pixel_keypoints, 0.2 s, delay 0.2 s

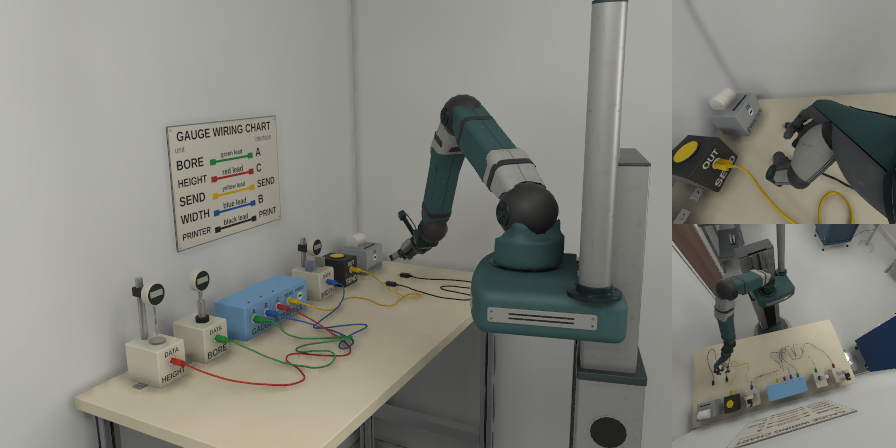R 180 105 1963, -67 54 51, 58 -5 82, 15, tips 17 26 106, 18 68 108, 6 43 74. Base. Camera 626, -3 -98 -22

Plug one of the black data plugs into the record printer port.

R599531530570563535573560531t500500500i500500500m500500500 B500500500
